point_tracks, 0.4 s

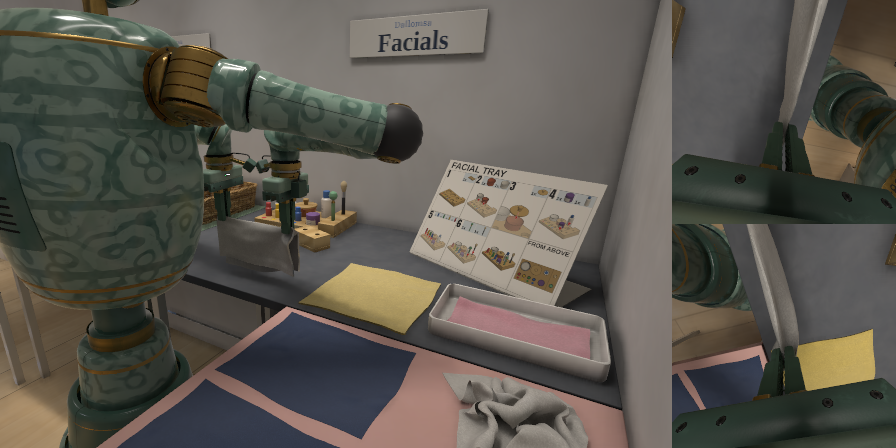R -110 9 913, 0 95 30, 50 -26 83, 4. L -284 -23 1012, 0 95 32, -50 28 -82, 6. Base. Camera 448, 1 -95 -31
0: (285.0, 174.9, 0.877)
1: (283.6, 228.2, 0.903)
2: (290.1, 225.4, 0.923)
10: (218.8, 167.2, 0.974)
11: (219.3, 215.4, 1.002)
12: (226.7, 212.8, 1.023)
base: (0.000, 0.000, 0.000)

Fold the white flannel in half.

0: (286.0, 175.1, 0.880)
1: (285.2, 228.0, 0.907)
2: (290.4, 225.7, 0.924)
10: (219.5, 167.4, 0.976)
11: (219.8, 215.5, 1.004)
12: (227.5, 212.8, 1.026)
